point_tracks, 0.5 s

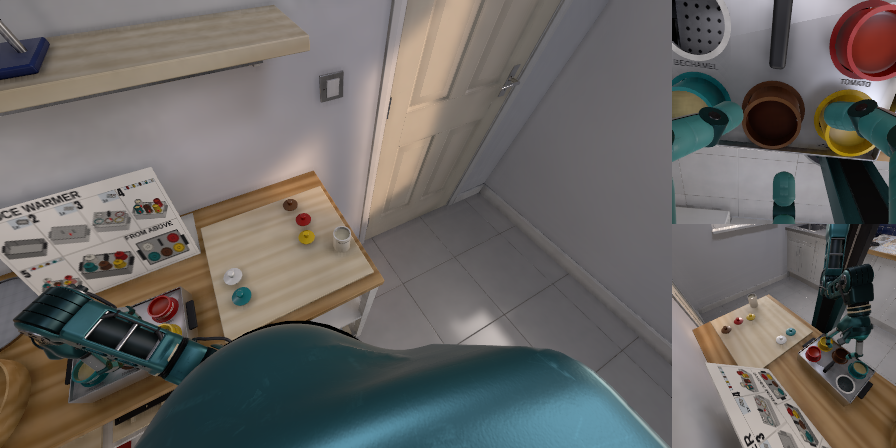R -495 268 562, -2 57 82, 100 -2 4, 67, tips 0 -42 152, 36 21 152, -36 21 152. Base. Camera 1606, 0 -58 -82
0: (70.7, 330.0, 0.464)
1: (96.2, 342.2, 0.561)
2: (135.9, 340.6, 0.564)
3: (0.000, -0.042, 0.152)
4: (0.036, 0.021, 0.152)
5: (-0.036, 0.021, 0.152)
base: (0.000, 0.000, 0.000)

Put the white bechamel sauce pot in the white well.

0: (144.4, 293.3, 0.500)
1: (159.1, 306.3, 0.604)
2: (192.0, 313.7, 0.595)
base: (0.000, 0.000, 0.001)
